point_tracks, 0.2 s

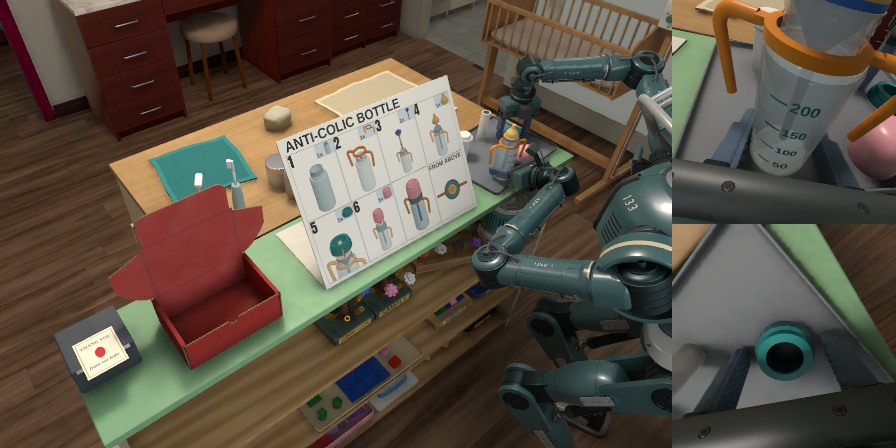R 539 -279 1609, -1 72 69, 98 -14 16, 72. L 466 -159 1473, -49 -26 83, 85 -37 38, 52. Base. Camera 928, 0 -72 -69
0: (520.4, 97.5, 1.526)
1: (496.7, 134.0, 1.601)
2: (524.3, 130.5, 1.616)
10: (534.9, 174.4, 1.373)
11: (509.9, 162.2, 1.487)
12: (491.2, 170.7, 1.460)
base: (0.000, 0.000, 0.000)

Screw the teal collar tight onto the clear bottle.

0: (520.3, 97.5, 1.526)
1: (499.9, 133.6, 1.603)
2: (521.1, 130.9, 1.614)
10: (534.9, 174.3, 1.373)
11: (508.7, 162.8, 1.485)
12: (492.5, 170.1, 1.462)
